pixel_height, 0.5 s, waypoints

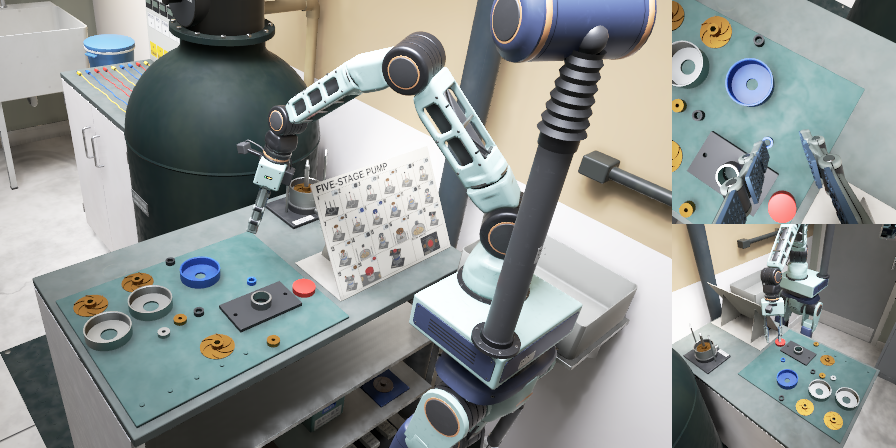R -132 802 1225, -25 97 2, 10 0 100, 42. Base. Camera 974, 5 55 84, 100 -8 0

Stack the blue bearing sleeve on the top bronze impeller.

R252259080499479499500
